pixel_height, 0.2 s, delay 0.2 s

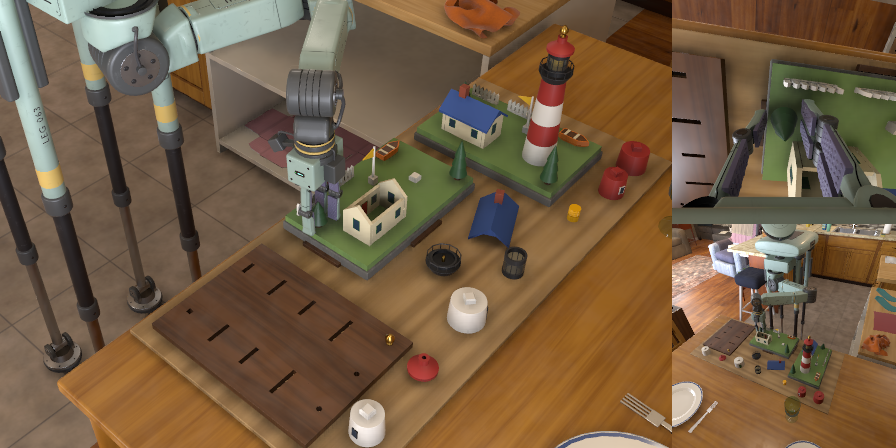R -29 935 1038, 2 100 2, 56 -2 83, 41. Base. Camera 996, 0 68 74, 100 0 0

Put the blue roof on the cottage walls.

R332184125500496500523 B500500500
